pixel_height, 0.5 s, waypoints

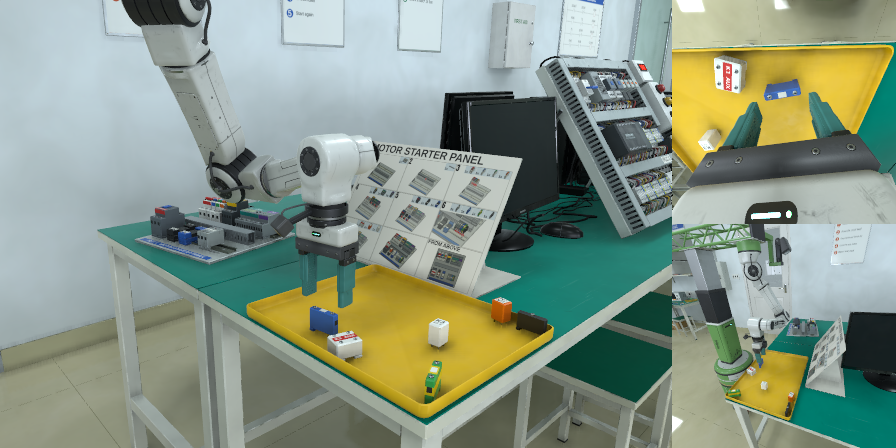R -15 344 825, 0 100 0, -78 0 63, 67. Base. Camera 418, 0 26 96, 100 0 0

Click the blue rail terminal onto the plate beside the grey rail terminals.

R326312038500499499500 B500500500
